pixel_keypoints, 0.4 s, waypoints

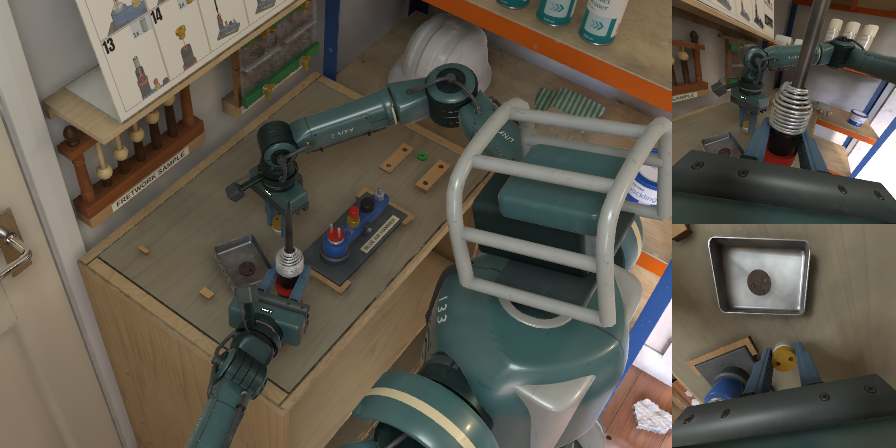R -106 1 1524, -4 65 76, -68 -57 46, 29. L -69 73 1267, 30 -65 69, 95 26 -17, 35. Base. Camera 2101, 4 -65 -76

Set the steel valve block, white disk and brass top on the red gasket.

R477386442484469447468451444 L427653499469573499441561498 B500500500
